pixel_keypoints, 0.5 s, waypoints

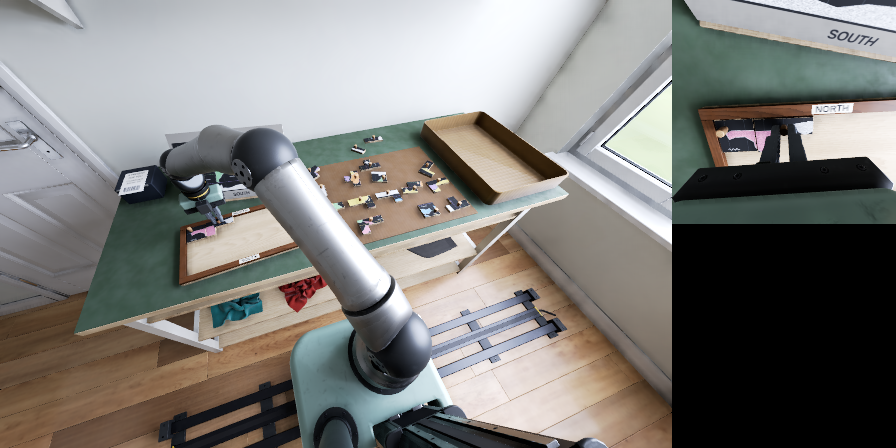R -396 -17 744, 0 60 80, 91 -33 24, 10. Base. Camera 631, 0 -59 -80

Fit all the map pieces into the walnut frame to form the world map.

R363454503373495501388489505 B500499500
